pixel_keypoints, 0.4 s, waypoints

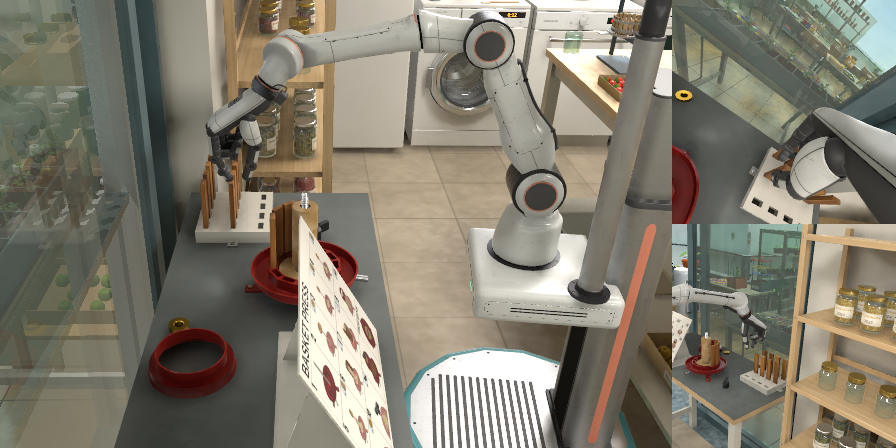R -222 -115 1581, 5 87 49, -100 6 -1, 6, tips 21 47 177, 22 86 178, 9 61 105, -14 57 94, -30 56 85. Base. Camera 870, 2 -87 -49

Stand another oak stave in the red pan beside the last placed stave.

R390345524402417523388418523t500500500i500499500m500500499r500500500l500501499 B500500500
